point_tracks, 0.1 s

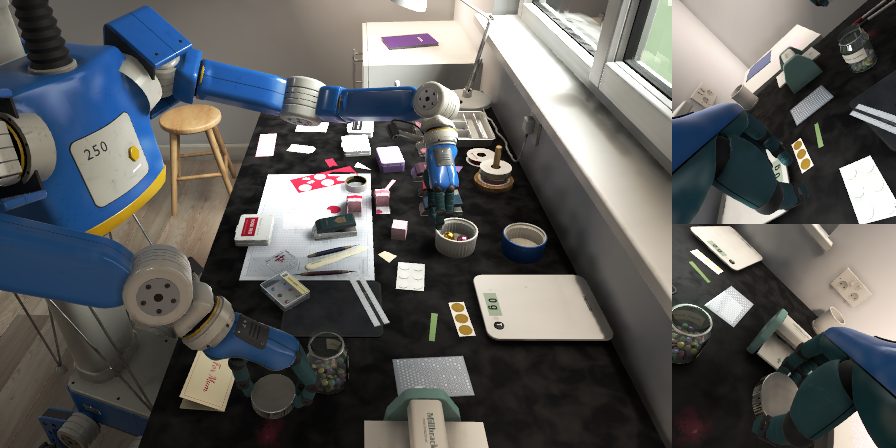R -80 216 683, 3 81 58, 100 3 -8, 48, tips 17 15 124, 22 77 125, 4 79 125. L 193 -11 1015, 2 88 48, -11 -48 87, 13, tips 15 -27 125, 16 -66 125, 6 -44 74. Camera 724, -3 -81 -58
0: (263.7, 324.7, 0.613)
1: (247.5, 388.1, 0.685)
2: (299.4, 390.8, 0.680)
3: (0.017, 0.015, 0.124)
4: (0.022, 0.077, 0.125)
5: (0.004, 0.079, 0.125)
10: (440.2, 159.2, 0.957)
11: (432.7, 213.3, 1.029)
12: (437.6, 221.4, 1.000)
13: (0.015, -0.027, 0.125)
14: (0.016, -0.066, 0.125)
15: (0.006, -0.044, 0.074)

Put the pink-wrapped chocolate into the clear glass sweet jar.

0: (263.7, 324.7, 0.613)
1: (253.2, 388.4, 0.685)
2: (293.8, 390.5, 0.680)
3: (0.018, 0.048, 0.116)
4: (0.020, 0.057, 0.121)
5: (0.005, 0.066, 0.122)
10: (438.7, 159.9, 1.000)
11: (444.6, 208.3, 1.076)
12: (447.8, 217.1, 1.047)
13: (0.015, -0.026, 0.125)
14: (0.016, -0.067, 0.125)
